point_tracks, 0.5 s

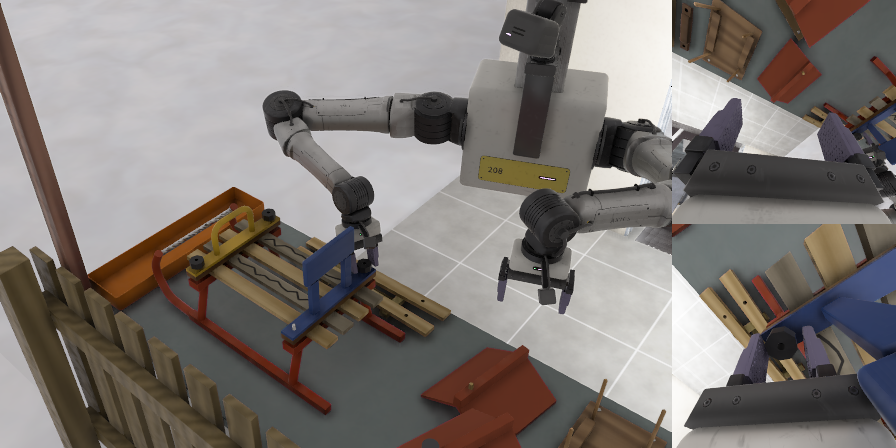R 63 92 1654, 14 91 39, -90 28 -33, 44. L 346 127 1228, 2 79 62, -95 -18 26, 94. Base. Camera 1298, -2 -79 -62
0: (355.1, 215.5, 1.606)
1: (373.5, 257.6, 1.664)
2: (349.4, 265.8, 1.643)
10: (542.7, 242.3, 1.154)
11: (498.7, 288.2, 1.242)
12: (564.9, 301.7, 1.213)
base: (0.000, 0.000, 0.000)

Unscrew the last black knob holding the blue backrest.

0: (370.7, 215.8, 1.605)
1: (375.8, 266.2, 1.641)
2: (351.8, 257.7, 1.667)
10: (542.6, 242.3, 1.154)
11: (498.7, 288.2, 1.242)
12: (564.8, 301.7, 1.213)
